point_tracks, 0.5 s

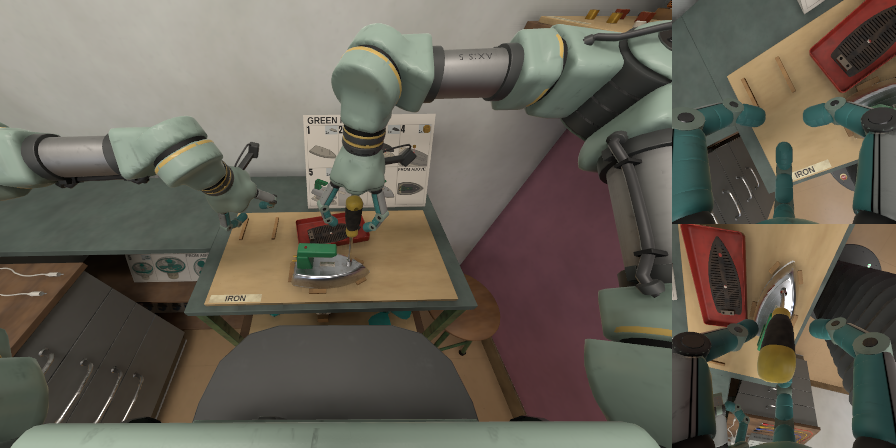R 32 -17 441, -4 66 75, -18 74 -65, 58, tips 0 -37 146, 32 18 147, -32 19 146. L -198 -41 526, 2 22 97, 100 -3 -1, 40, tips 0 28 132, 24 -14 133, -24 -14 133. Base. Camera 561, 0 -67 -75
0: (358.6, 161.9, 0.351)
1: (353.5, 201.2, 0.467)
2: (348.3, 229.4, 0.416)
3: (0.000, -0.037, 0.146)
4: (0.032, 0.018, 0.147)
5: (-0.032, 0.019, 0.146)
10: (225.3, 186.0, 0.409)
11: (263.3, 205.3, 0.525)
12: (238.0, 206.1, 0.526)
13: (0.000, 0.028, 0.132)
14: (0.024, -0.014, 0.133)
15: (-0.024, -0.014, 0.133)
base: (0.000, 0.000, 0.000)

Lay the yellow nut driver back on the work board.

0: (402.1, 181.6, 0.366)
1: (354.8, 203.1, 0.469)
2: (351.6, 231.6, 0.418)
3: (0.000, -0.036, 0.146)
4: (0.033, 0.018, 0.147)
10: (226.4, 185.9, 0.408)
11: (264.1, 205.2, 0.525)
12: (238.8, 206.0, 0.526)
13: (0.000, 0.028, 0.133)
15: (-0.024, -0.013, 0.133)
